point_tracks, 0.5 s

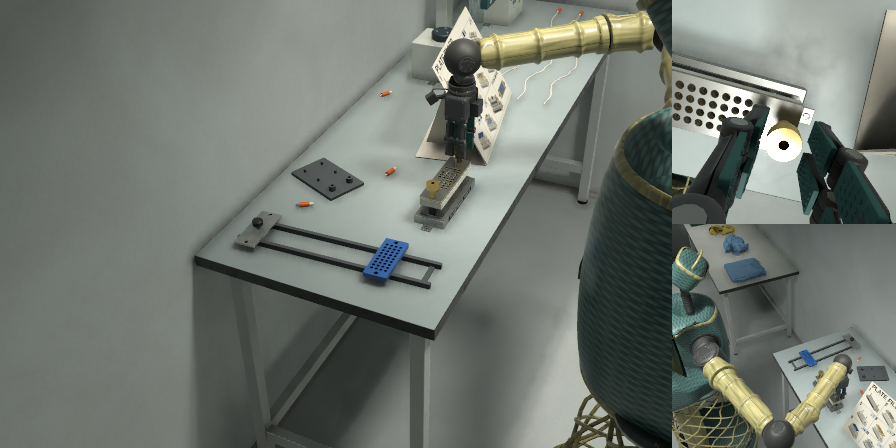R 303 -193 1990, 5 81 58, 49 -53 69, 37. Base. Camera 1140, -5 -81 -58
0: (460.3, 100.3, 1.920)
1: (454.0, 149.8, 1.970)
2: (463.1, 139.0, 2.010)
base: (0.000, 0.000, 0.000)

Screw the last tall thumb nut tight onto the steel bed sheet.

0: (460.2, 100.0, 1.920)
1: (452.6, 146.3, 1.983)
2: (464.3, 142.1, 1.997)
